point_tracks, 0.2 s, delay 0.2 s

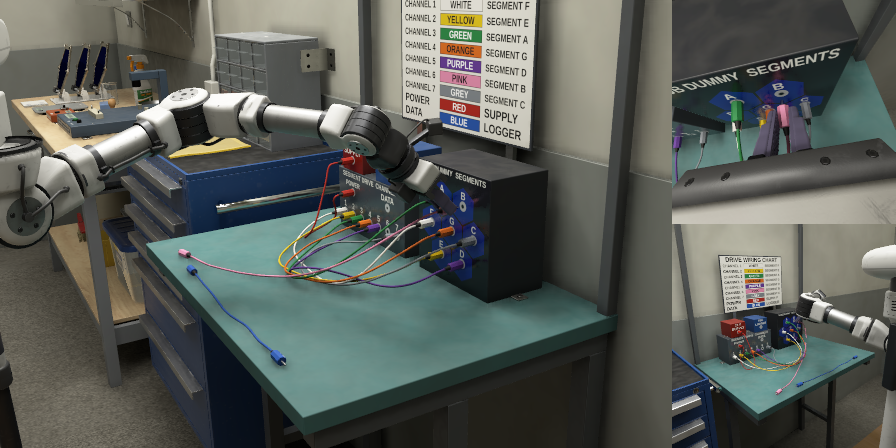R 194 -32 1317, 65 53 55, 49 26 -83, 14. Base. Camera 563, -4 -95 -32
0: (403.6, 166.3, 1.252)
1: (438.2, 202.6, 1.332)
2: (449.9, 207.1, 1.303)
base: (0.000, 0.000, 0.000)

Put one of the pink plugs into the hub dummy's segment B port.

0: (410.7, 165.2, 1.258)
1: (447.2, 202.1, 1.332)
2: (454.2, 204.7, 1.316)
